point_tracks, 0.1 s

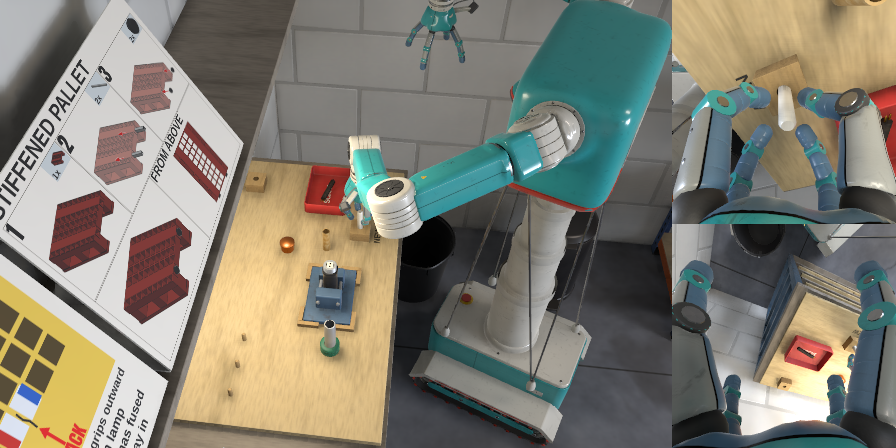R 249 -437 1771, 0 67 74, -49 65 -58, 126, tips 0 -73 123, 72 0 123, 0 72 123, -72 0 123. L 63 -26 1762, -1 67 74, -96 20 -19, 34, tips 0 24 123, 24 0 123, 0 -24 123, -24 0 123. Base. Camera 1388, 0 -67 -74
0: (439.2, 6.7, 1.682)
1: (445.6, 35.1, 1.813)
2: (422.1, 64.6, 1.728)
3: (0.000, -0.073, 0.123)
4: (0.072, 0.000, 0.123)
5: (0.000, 0.072, 0.123)
6: (-0.072, 0.000, 0.123)
10: (361.8, 178.4, 1.672)
11: (349.6, 214.9, 1.756)
12: (370.4, 210.7, 1.767)
13: (0.000, 0.024, 0.123)
14: (0.024, 0.000, 0.123)
15: (0.000, -0.024, 0.123)
16: (-0.024, 0.000, 0.123)
base: (0.000, 0.000, 0.000)

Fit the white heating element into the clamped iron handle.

0: (439.3, 6.7, 1.681)
1: (445.7, 35.1, 1.813)
2: (422.1, 64.6, 1.728)
10: (361.5, 183.1, 1.684)
11: (349.1, 219.0, 1.768)
12: (370.0, 214.8, 1.779)
14: (0.024, 0.000, 0.124)
16: (-0.024, 0.000, 0.124)
